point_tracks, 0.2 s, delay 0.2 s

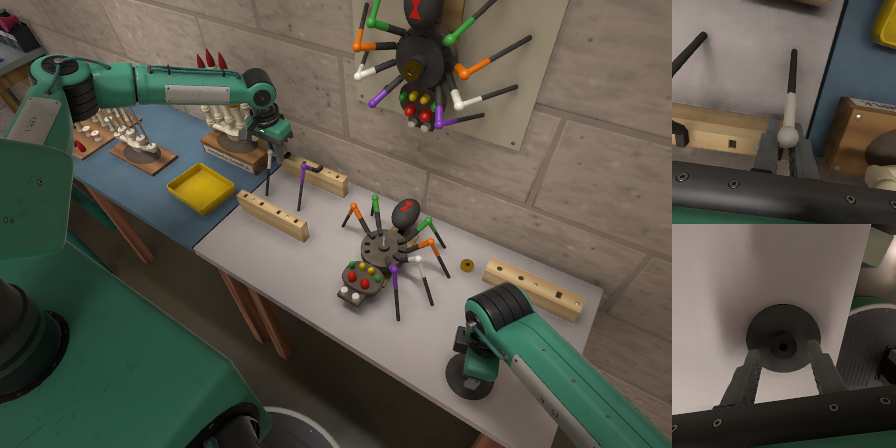R 248 259 747, 8 64 76, -34 74 -58, 48. L -156 -178 1100, 10 62 78, -82 -40 41, 11. Base. Camera 801, -8 -64 -76
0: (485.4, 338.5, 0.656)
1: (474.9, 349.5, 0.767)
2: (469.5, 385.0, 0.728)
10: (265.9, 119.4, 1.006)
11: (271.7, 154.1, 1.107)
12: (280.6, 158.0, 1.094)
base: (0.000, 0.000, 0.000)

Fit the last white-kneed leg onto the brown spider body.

10: (264.0, 113.3, 0.993)
11: (271.6, 149.7, 1.091)
12: (277.4, 152.2, 1.083)
